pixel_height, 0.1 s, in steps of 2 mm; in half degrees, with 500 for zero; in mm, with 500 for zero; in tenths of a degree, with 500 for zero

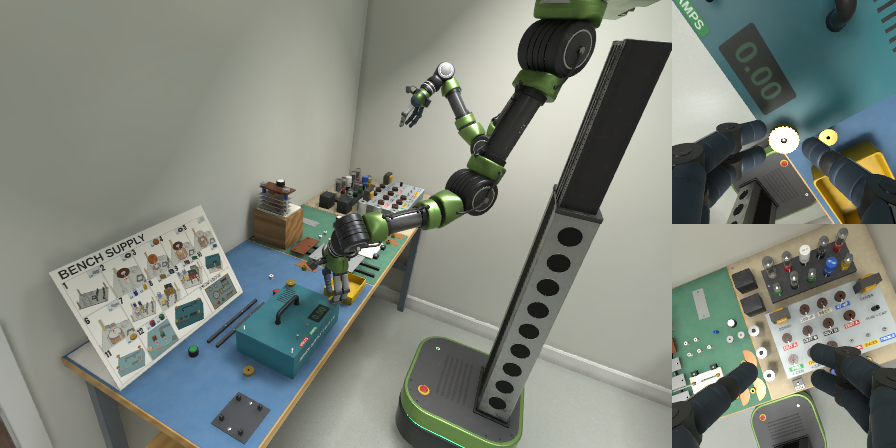R 327 313 1587, -31 93 20, 66 6 75, 42, tips 0 -30 145, 12 29 147, -12 29 146. L 50 646 826, 2 100 -4, -44 5 90, 28, tips 0 23 146, 12 -22 147, -12 -22 147. Base. Camera 1556, 4 46 89, 100 -9 0

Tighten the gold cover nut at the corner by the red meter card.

R405122622500500500499t500500500i500500500m500500500 L332292455499427501499t500500500i500500500m500500500 B500500500
